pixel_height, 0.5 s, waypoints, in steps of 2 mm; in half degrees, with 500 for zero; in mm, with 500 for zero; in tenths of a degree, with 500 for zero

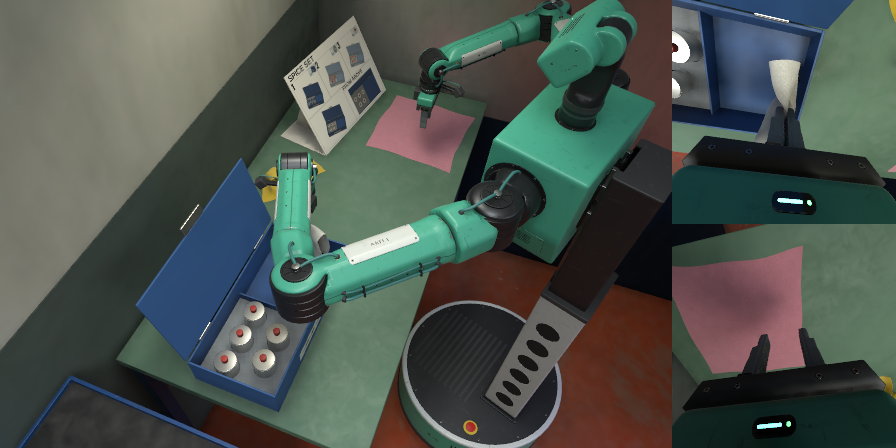R 280 1137 1329, 1 100 0, -37 0 -93, 42. L -100 1095 869, 0 100 0, 36 0 93, 3. Base. Camera 2135, -1 78 62, 100 1 0

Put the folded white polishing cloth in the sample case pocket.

R424118499500500500500 L300232502500500500498 B500500500
